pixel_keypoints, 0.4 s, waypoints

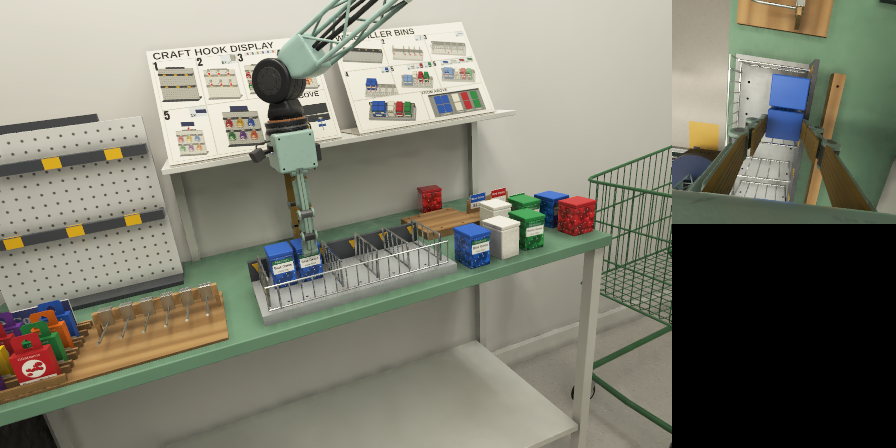R -71 32 916, 12 94 32, -32 -26 91, 65. Base. Camera 425, -12 -94 -32

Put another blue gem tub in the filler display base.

R460444500474530495464512505 B500500500
